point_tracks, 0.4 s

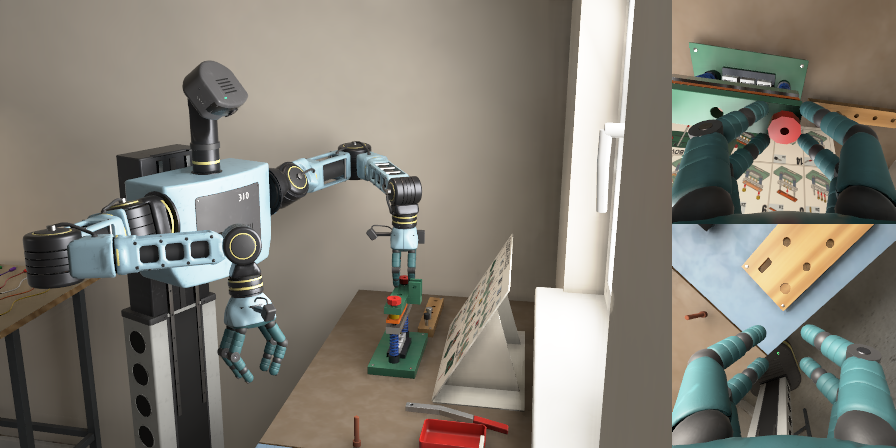R -139 252 1331, 11 99 11, -84 15 -52, 31, tips 19 -24 131, 19 24 131, -19 24 131, -19 -24 131. L 167 133 1877, 2 96 27, 12 -27 96, 28, tips 18 22 131, 19 -22 131, -19 -22 131, -19 22 131. Base. Camera 1581, -2 -96 -26
0: (246.7, 300.6, 1.317)
1: (268.2, 364.4, 1.344)
2: (241.6, 371.8, 1.318)
3: (0.019, -0.024, 0.131)
4: (0.019, 0.024, 0.131)
5: (-0.019, 0.024, 0.131)
6: (-0.019, -0.024, 0.131)
10: (403.4, 230.4, 1.846)
11: (403.5, 274.2, 1.900)
12: (402.8, 280.8, 1.854)
13: (0.018, 0.022, 0.131)
14: (0.019, -0.022, 0.131)
15: (-0.019, -0.022, 0.131)
16: (-0.019, 0.022, 0.131)
base: (0.000, 0.000, 0.000)

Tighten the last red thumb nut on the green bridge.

0: (246.6, 300.6, 1.317)
1: (268.2, 364.4, 1.344)
2: (241.4, 371.9, 1.318)
10: (403.5, 230.4, 1.845)
11: (403.6, 274.8, 1.896)
12: (402.8, 280.3, 1.858)
13: (0.018, 0.018, 0.131)
14: (0.019, -0.017, 0.131)
15: (-0.019, -0.017, 0.131)
16: (-0.019, 0.017, 0.131)
